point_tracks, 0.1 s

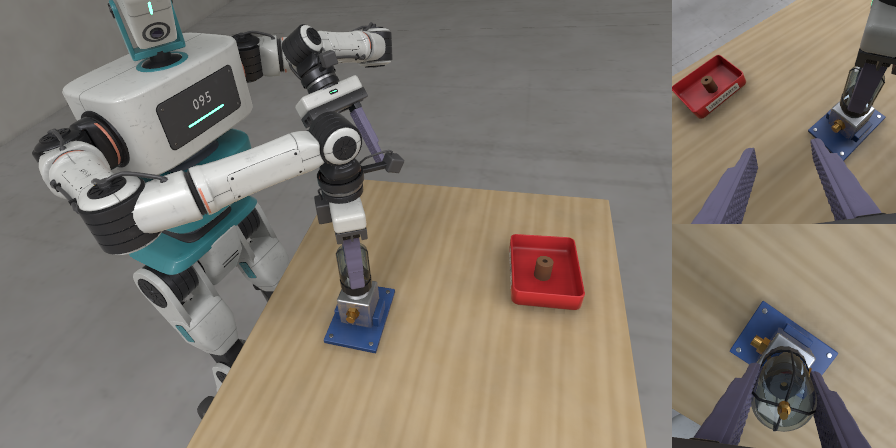R 31 78 821, 13 77 63, 13 62 -78, 52. L 58 -110 903, 47 88 5, -80 45 -39, 58. Base. Camera 713, -13 -77 -63
0: (345.2, 214.2, 0.745)
1: (349.8, 253.8, 0.849)
2: (356.4, 282.3, 0.793)
10: (335.8, 110.4, 0.897)
11: (349.2, 174.5, 0.888)
12: (380.8, 158.0, 0.918)
base: (0.000, 0.000, 0.000)

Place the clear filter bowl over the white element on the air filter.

0: (345.6, 216.3, 0.748)
1: (350.6, 257.8, 0.847)
2: (356.1, 281.6, 0.800)
10: (336.0, 110.5, 0.897)
11: (349.3, 174.6, 0.888)
12: (380.9, 158.0, 0.918)
